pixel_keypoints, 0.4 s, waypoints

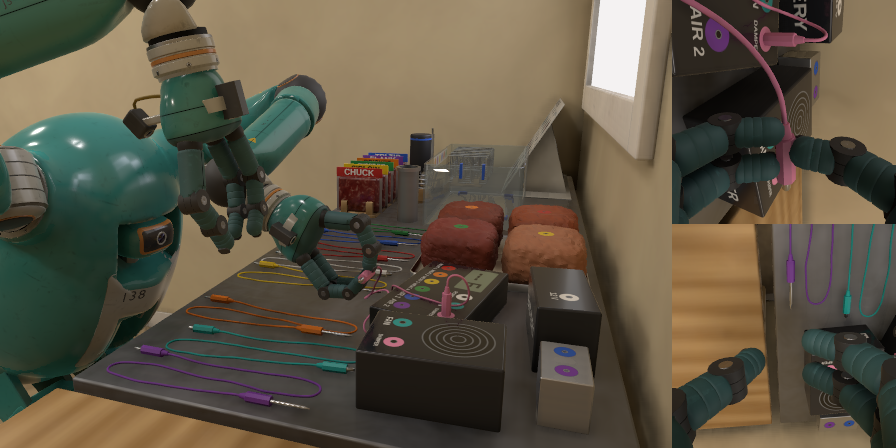R -99 4 536, 23 94 24, 31 -31 90, 22, tips 0 -20 146, 12 19 147, -12 19 147. L 45 64 683, 81 52 -28, 36 -81 -47, 3, tips 0 12 129, 12 -8 130, -12 -9 131. Base. Camera 346, -1 -97 -26

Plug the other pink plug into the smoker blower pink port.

R361321500387515504406496496t500500500i500500500m500500500 L460509490538565463538580467t500481485i500515490m500518489 B500500500
